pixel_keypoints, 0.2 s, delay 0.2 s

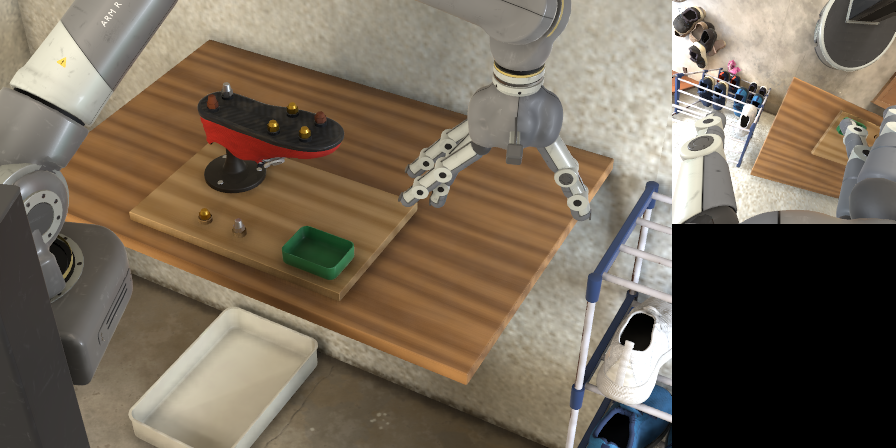R 220 -32 1433, 3 77 64, -98 -9 16, 152, tips 0 -93 176, 30 125 157, 0 90 178, -30 125 157. Camera 1211, -3 -77 -64

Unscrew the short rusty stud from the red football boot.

R674389520t500500500i500500500r500500500
